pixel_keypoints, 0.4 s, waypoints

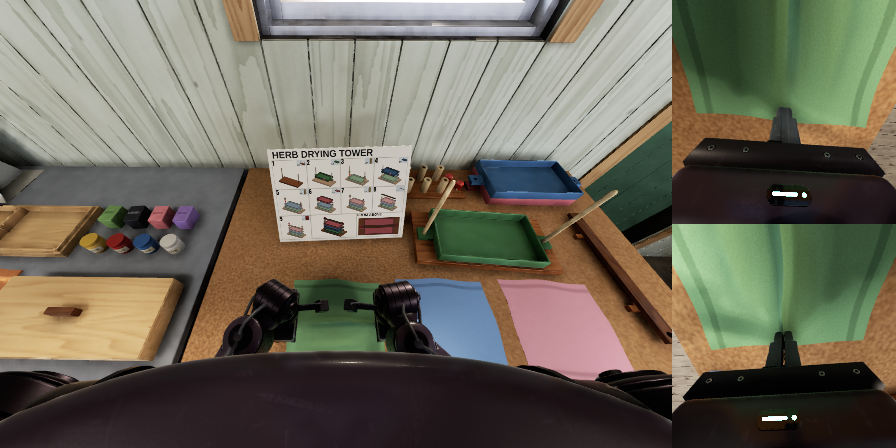R 117 269 606, 0 58 81, 0 -81 58, 2. L -116 269 606, 0 57 82, 0 82 -57, 0. Base. Head 0 54. Camera 663, 0 -58 -81

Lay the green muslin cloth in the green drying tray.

R550629503542655499542637506 L447629494455655491457638499
